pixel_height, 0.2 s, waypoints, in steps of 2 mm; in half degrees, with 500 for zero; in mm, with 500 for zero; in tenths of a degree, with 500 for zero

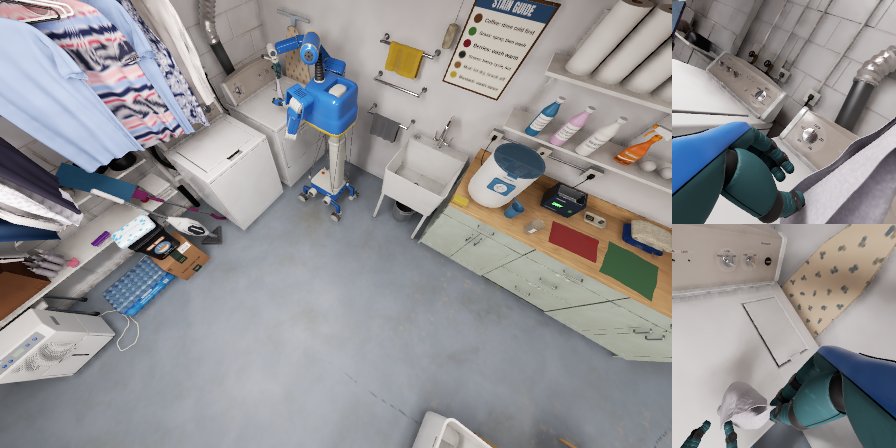R -506 1128 2094, -10 94 -33, 27 35 90, 0, tips 12 40 125, 18 48 125, 5 47 125. L -542 1292 2037, -30 26 92, 95 1 31, 23, tips 15 -28 124, 21 -66 126, 4 -66 125. Base. Camera 2350, 1 88 48, 100 -1 0

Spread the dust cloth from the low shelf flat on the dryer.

R277076611500499500500t505523492i501488495m500495497 L276098528500500500499t500500500i500501499m500500500 B500500500
